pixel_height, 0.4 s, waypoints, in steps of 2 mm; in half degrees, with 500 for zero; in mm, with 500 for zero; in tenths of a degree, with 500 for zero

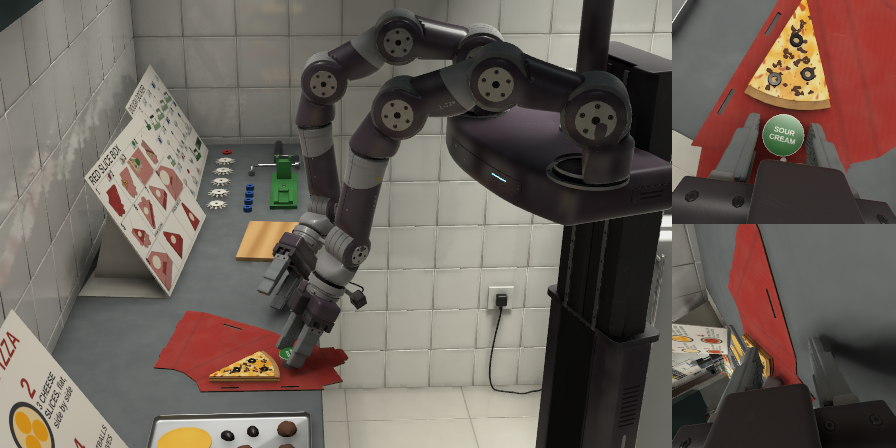R -125 877 1615, -48 57 -66, 34 82 46, 50. L -80 894 1435, -46 87 -18, -37 0 93, 50. Base. Camera 1824, 0 41 91, 100 0 0

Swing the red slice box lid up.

R271295473 L309330483495500510500 B500500500
